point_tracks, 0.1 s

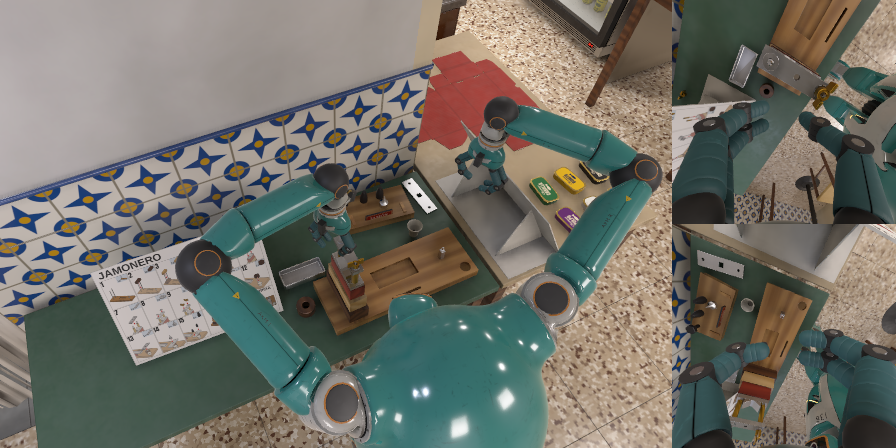R 353 -104 1275, 0 57 82, 75 55 -38, 29, tips 0 -23 129, 12 23 131, -12 22 130. L -6 50 1189, 2 57 82, 78 51 -37, 32, tips 0 25 145, 12 -24 146, -12 -25 146. Base. Camera 1336, -1 -57 -82
0: (486.7, 149.1, 1.176)
1: (466.7, 176.9, 1.284)
2: (483.1, 186.9, 1.266)
3: (0.000, -0.023, 0.129)
4: (0.012, 0.023, 0.131)
5: (-0.012, 0.022, 0.130)
10: (331.3, 214.4, 1.091)
11: (341.1, 250.1, 1.180)
12: (323.8, 238.5, 1.199)
13: (0.000, 0.025, 0.145)
14: (0.012, -0.024, 0.146)
15: (-0.012, -0.025, 0.146)
base: (0.000, 0.000, 0.000)

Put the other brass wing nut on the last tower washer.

0: (486.8, 149.1, 1.177)
1: (466.7, 176.9, 1.284)
2: (483.1, 186.9, 1.266)
3: (0.000, -0.024, 0.129)
5: (-0.012, 0.023, 0.130)
10: (326.5, 212.9, 1.096)
11: (338.0, 246.0, 1.189)
12: (317.5, 239.4, 1.200)
